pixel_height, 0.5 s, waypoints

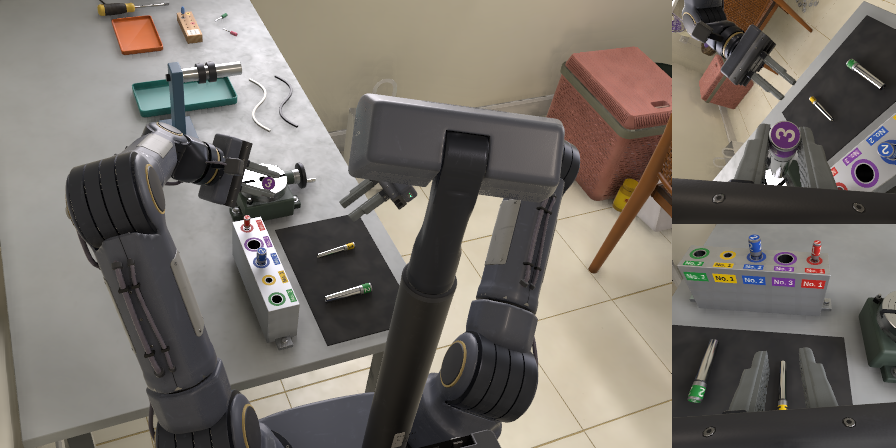R 123 998 1057, -75 56 -35, -48 -9 87, 26. L -36 871 971, 74 56 37, -21 71 -67, 24. Camera 1120, 7 70 71, 100 -9 0

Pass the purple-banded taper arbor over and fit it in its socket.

R350227065492507495500 L258182248430429467476
